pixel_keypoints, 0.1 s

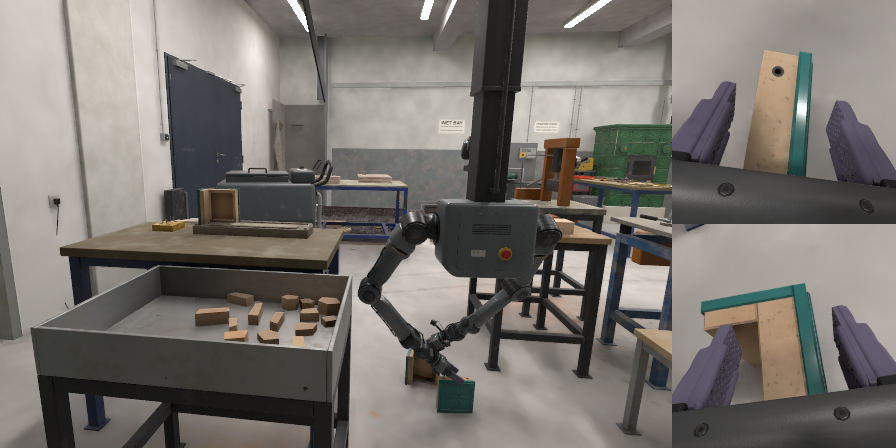R 429 634 1914, -75 52 41, 38 -16 91, 72. L 543 678 1684, 79 60 10, -1 18 -98, 72. Base. Camera 1141, 1 -98 -18

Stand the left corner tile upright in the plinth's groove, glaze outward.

R603674501581695501584682501 L599706501623737502617720501 B500500500
